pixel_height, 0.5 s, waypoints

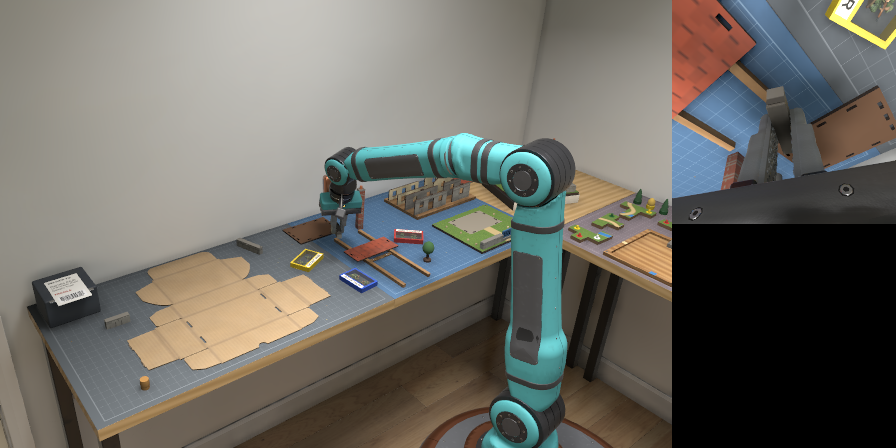R 27 883 1626, -6 97 25, -98 -1 -20, 13. Base. Camera 942, 1 47 88, 100 -3 0

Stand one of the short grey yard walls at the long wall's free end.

R411224065500468499495
